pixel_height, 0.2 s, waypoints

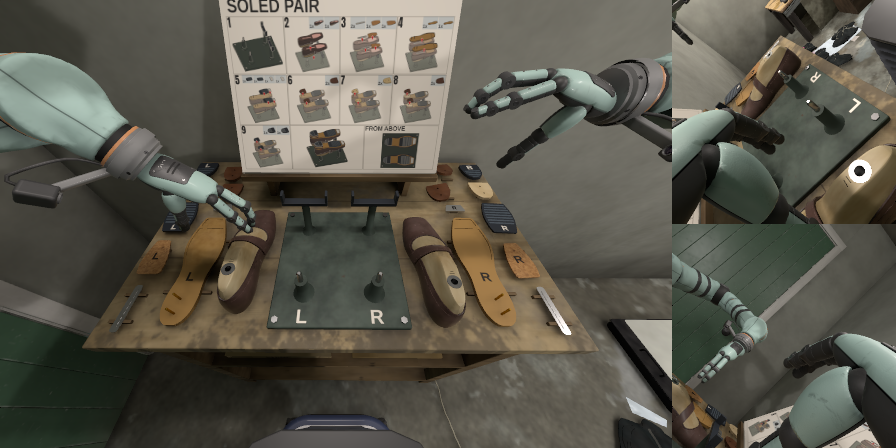R 197 146 264, -71 71 1, -71 -71 0, 81, tips 13 -10 103, 18 89 104, 3 90 105. L -185 267 220, 0 100 0, -100 0 -1, 81, tips 13 10 103, 18 -89 104, 3 -90 105. Base. Head 0 33. Camera 417, 0 77 64, 100 0 0

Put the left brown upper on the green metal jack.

R492137270500500500500t500500500i500500500m500500500 L228231113500500499500 B500500500 E499499
